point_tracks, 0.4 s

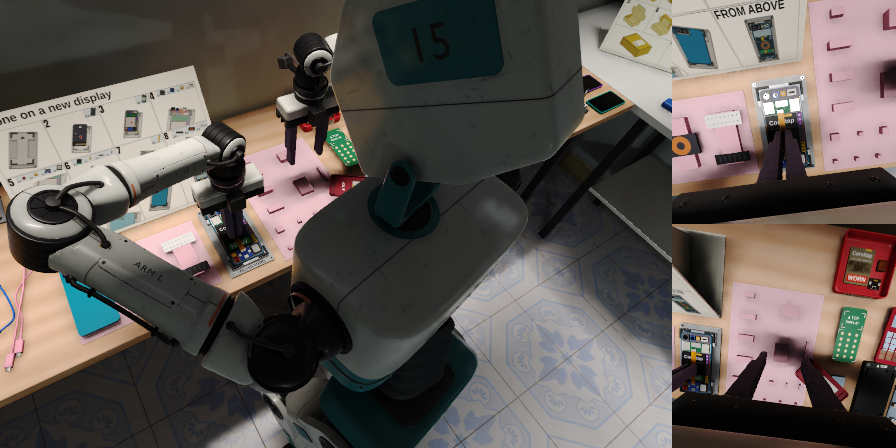R -73 -165 1020, -12 57 81, 84 -37 39, 62. L -223 13 953, -12 58 81, 84 -38 39, 6. Base. Camera 1665, 12 -58 -81
0: (307.2, 112.2, 0.923)
1: (288.2, 157.9, 1.004)
2: (318.9, 146.9, 1.036)
10: (228.5, 194.5, 0.856)
11: (238.4, 226.8, 0.958)
12: (227.4, 231.3, 0.948)
base: (0.000, 0.000, 0.000)

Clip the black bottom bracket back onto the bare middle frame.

0: (307.2, 112.3, 0.923)
1: (288.2, 158.0, 1.004)
2: (318.9, 147.0, 1.036)
10: (213.4, 201.2, 0.828)
11: (241.2, 227.2, 0.944)
12: (196.7, 245.4, 0.905)
